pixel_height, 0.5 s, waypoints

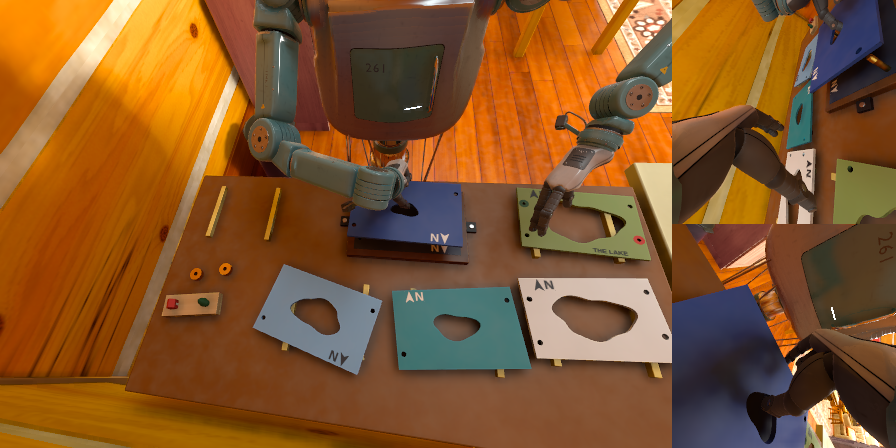R 97 639 404, 43 90 -3, 15 -4 99, 37, tips 16 12 124, 16 83 125, 6 45 62. L 372 583 291, 6 89 -46, 79 24 57, 96, tips 15 12 123, 21 -106 124, 4 -106 125. Base. Camera 722, -11 89 45, 99 12 0

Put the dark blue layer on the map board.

R408191079499495499485t500522496i502478497m500500500 L552213139 B500500500
